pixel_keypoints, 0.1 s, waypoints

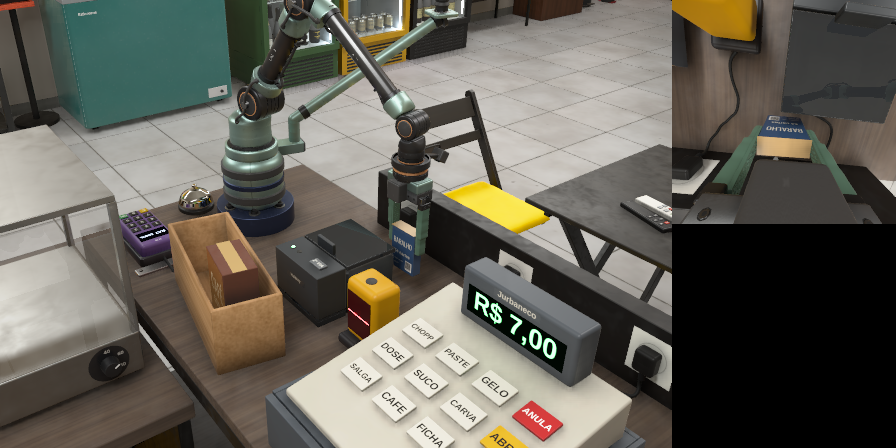R 134 31 1334, 0 87 50, -60 -39 69, 62. Camera 791, -1 -87 -49

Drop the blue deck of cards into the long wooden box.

R573420491584520493556495490
